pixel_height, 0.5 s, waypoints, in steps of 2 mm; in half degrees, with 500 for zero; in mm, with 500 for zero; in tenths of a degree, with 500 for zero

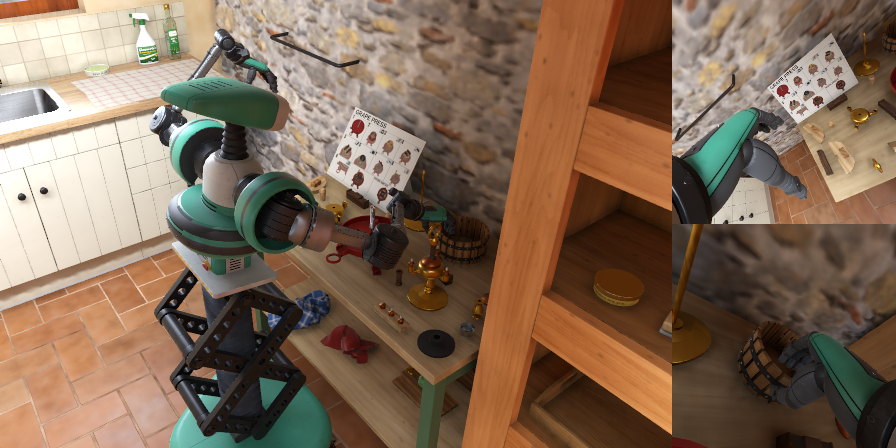R 339 1065 1586, 32 94 10, 89 -34 30, 38, tips 15 20 125, 21 73 125, 4 73 125, -12 74 122, -28 76 109. L -263 697 1893, 0 100 0, -81 0 -58, 96, tips 15 12 123, 21 -106 124, 4 -106 125, -13 -107 122, -28 -104 102. Base. Camera 1889, 0 55 84, 100 1 0

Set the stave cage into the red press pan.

R438234404500500500496t500504500i500497500m500498500r500497500l500498500 L259092596 B500500500
